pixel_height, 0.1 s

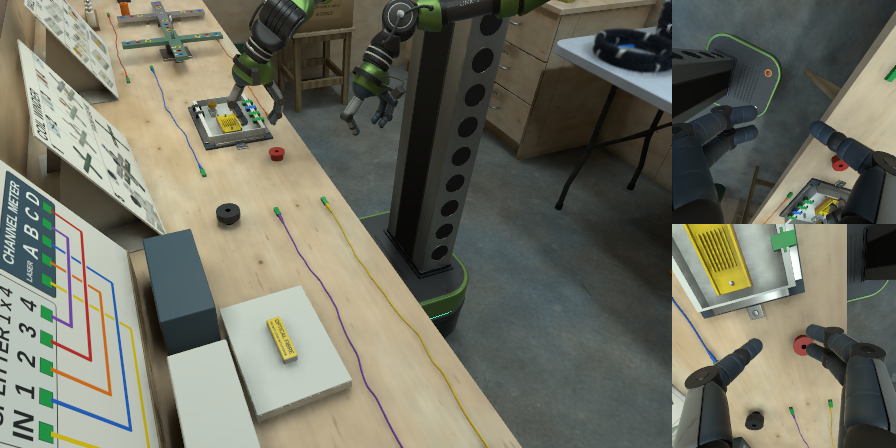R -159 571 1068, 3 100 2, 97 -3 25, 48, tips 0 -33 145, 12 32 147, -12 32 146. L 90 564 1019, 0 100 1, -74 1 -67, 52, tips 0 35 132, 12 -34 133, -12 -34 133. Base. Camera 657, 2 64 77, 100 -4 0

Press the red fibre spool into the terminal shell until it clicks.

R265125075500475499501t500500500i500500500m500500500 L370130092500493500500
